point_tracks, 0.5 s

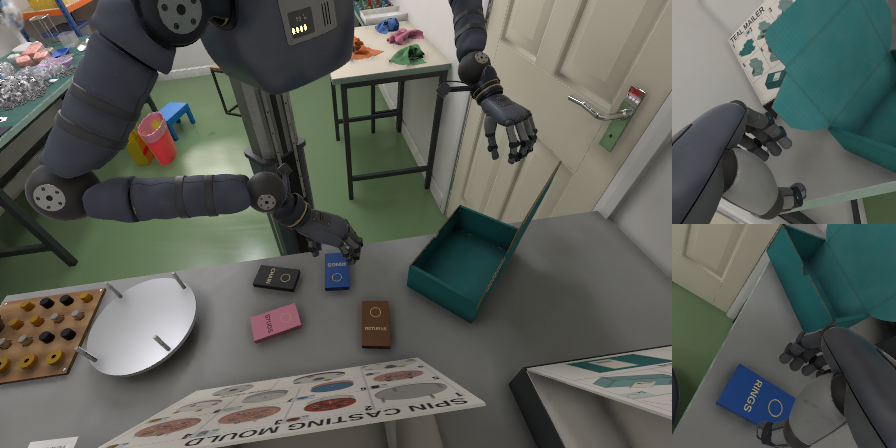R -5 60 727, 9 69 72, 100 -7 -5, 66, tips 15 6 124, 21 87 126, 4 87 126, -12 88 122, -26 86 110. L 390 -159 752, 23 89 39, -29 -32 90, 39, tips 15 -20 124, 21 -74 126, 5 -74 125, -12 -74 121, -27 -77 110. Base. Camera 634, -9 -69 -71
0: (327.3, 211.2, 0.641)
1: (313.8, 251.0, 0.729)
2: (352.1, 248.3, 0.725)
3: (0.015, 0.006, 0.124)
4: (0.021, 0.087, 0.126)
5: (0.004, 0.087, 0.126)
6: (-0.012, 0.088, 0.122)
7: (-0.026, 0.086, 0.110)
10: (501.7, 100.8, 0.706)
11: (493.9, 153.0, 0.779)
12: (513.2, 156.2, 0.725)
13: (0.015, -0.020, 0.124)
14: (0.021, -0.074, 0.126)
15: (0.005, -0.074, 0.125)
16: (-0.012, -0.074, 0.121)
17: (-0.027, -0.077, 0.110)
base: (0.000, 0.000, 0.000)

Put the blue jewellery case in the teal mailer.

0: (328.8, 221.0, 0.661)
1: (315.4, 258.7, 0.749)
2: (352.7, 256.0, 0.745)
4: (0.021, 0.088, 0.126)
6: (-0.012, 0.089, 0.122)
7: (-0.028, 0.089, 0.109)
10: (496.4, 100.2, 0.710)
11: (490.9, 152.3, 0.782)
12: (512.8, 153.6, 0.730)
13: (0.015, -0.020, 0.125)
17: (-0.027, -0.077, 0.109)
